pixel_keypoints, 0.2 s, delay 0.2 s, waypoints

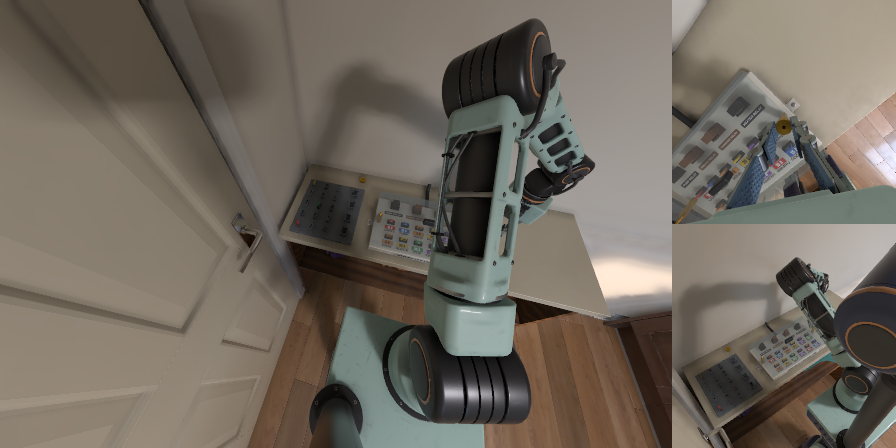R 479 26 705, 0 54 84, 71 59 -38, 24. Base. Camera 702, 0 -54 -84

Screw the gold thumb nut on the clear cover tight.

R674478501641503504658520497 B500500500
